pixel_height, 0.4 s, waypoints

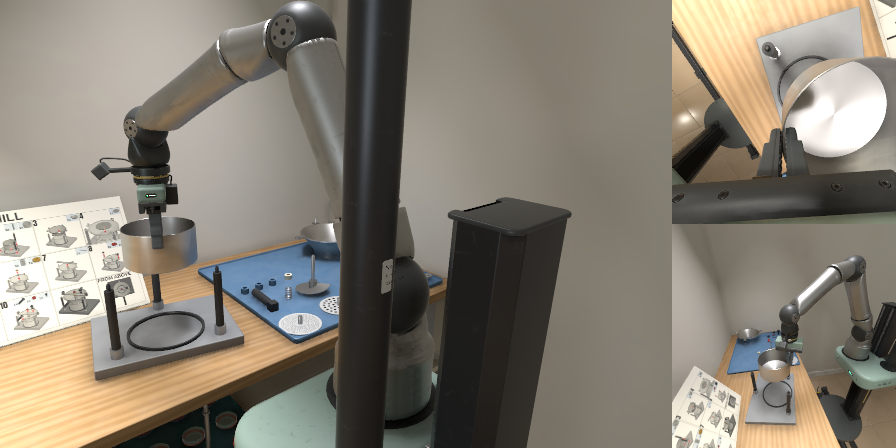R -347 305 852, 0 100 -1, -32 1 95, 4. Base. Camera 567, 1 29 96, 100 -2 0

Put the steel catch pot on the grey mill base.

R158283172501500500496 B500500500
